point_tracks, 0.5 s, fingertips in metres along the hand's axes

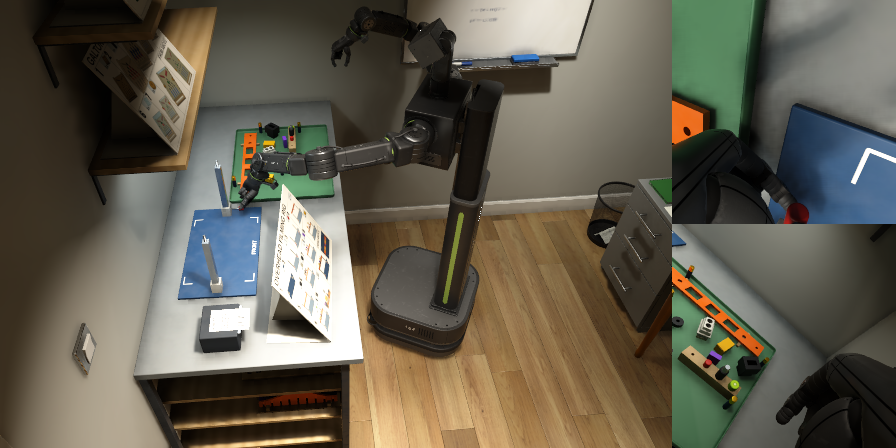R 18 -642 2209, 1 72 69, -100 4 -2, 18, tips 13 18 104, 13 61 106, 5 36 62, -9 34 55, -18 33 50. L -344 -63 2023, -58 82 -3, 2 -2 -100, 5, tips 13 -27 104, 13 -50 106, 6 -38 53, -8 -35 47, -18 -35 43. Base. Camera 1386, -2 -72 -69
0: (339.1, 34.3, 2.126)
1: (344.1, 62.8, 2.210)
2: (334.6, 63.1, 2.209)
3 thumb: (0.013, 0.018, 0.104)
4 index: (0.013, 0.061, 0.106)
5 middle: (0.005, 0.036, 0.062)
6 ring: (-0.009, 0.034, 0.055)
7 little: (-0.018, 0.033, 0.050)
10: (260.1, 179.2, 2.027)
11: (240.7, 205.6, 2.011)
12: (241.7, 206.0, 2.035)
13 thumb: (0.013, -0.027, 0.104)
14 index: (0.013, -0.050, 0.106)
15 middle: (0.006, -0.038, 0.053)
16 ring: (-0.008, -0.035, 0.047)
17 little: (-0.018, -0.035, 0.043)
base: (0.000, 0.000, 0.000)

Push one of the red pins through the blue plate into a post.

0: (339.1, 34.3, 2.126)
1: (344.1, 62.8, 2.209)
2: (334.7, 63.1, 2.209)
5 middle: (0.005, 0.037, 0.062)
10: (257.6, 178.9, 2.027)
11: (238.4, 205.4, 2.013)
12: (239.3, 205.7, 2.033)
13 thumb: (0.014, -0.037, 0.101)
14 index: (0.015, -0.038, 0.102)
16 ring: (-0.008, -0.034, 0.048)
